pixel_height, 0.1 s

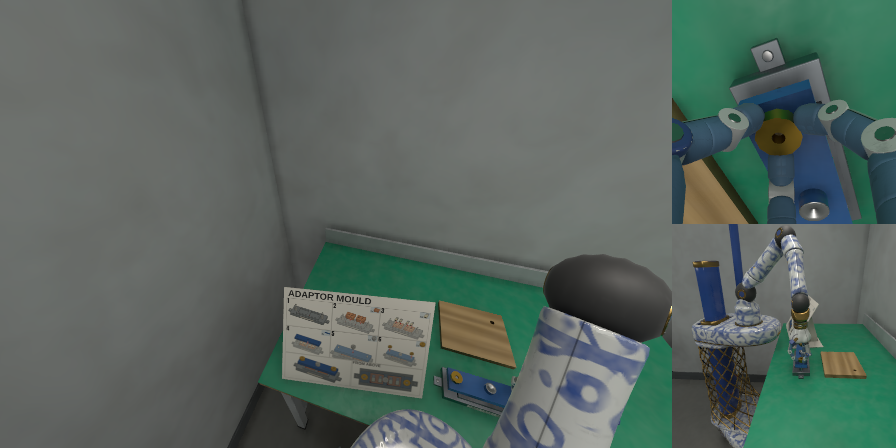R 510 732 164, 0 100 2, -91 1 -41, 24, tips 0 -23 146, 16 6 146, -19 8 146. Base. Camera 812, 0 63 78, 100 0 0

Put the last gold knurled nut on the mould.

R528400079499525501502t500499500i503501501m502501500 B500500500
